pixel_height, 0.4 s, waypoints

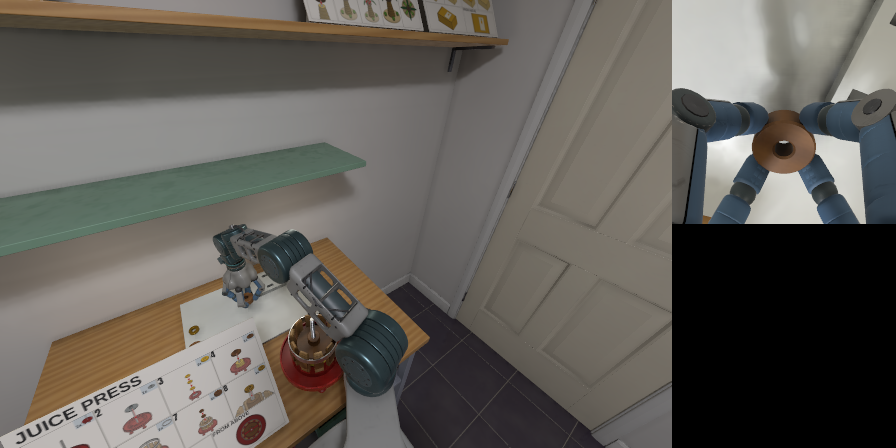R -327 716 589, 0 100 0, 99 0 16, 39, tips 0 -29 156, 29 0 157, 0 29 157, -29 0 157. Base. Camera 781, 0 56 83, 100 0 0

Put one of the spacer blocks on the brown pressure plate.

R267299154500500500485t500512495i481500491m500479490r521500491 B500500500
